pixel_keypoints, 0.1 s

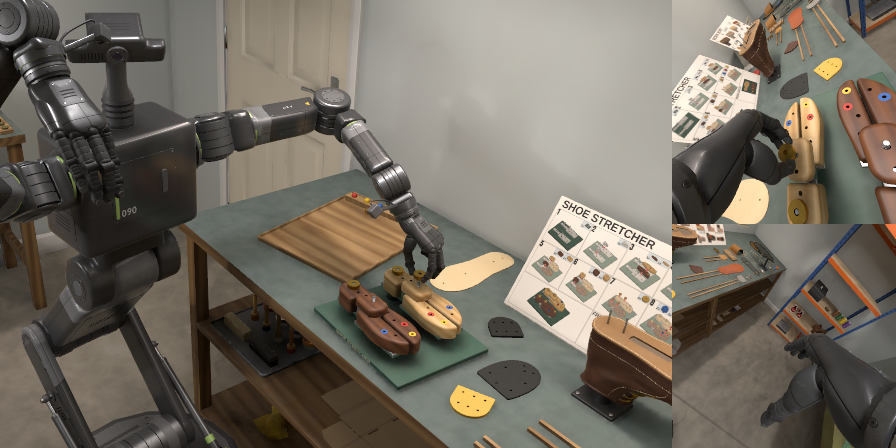R -340 -65 1021, -6 88 47, 74 36 -58, 96, tips 15 -12 123, 21 106 124, 4 106 125, -13 107 122, -28 104 102. L 195 115 1700, -5 88 48, -83 -30 47, 21, tips 14 -28 124, 24 -63 125, 6 -65 125, -10 -43 56, -22 -42 51. Base. Camera 1022, 6 -88 -47

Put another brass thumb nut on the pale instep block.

R247305500 L589506501578570498587576502t503481494i498510497m500508497r500501500l500500500 B500500500
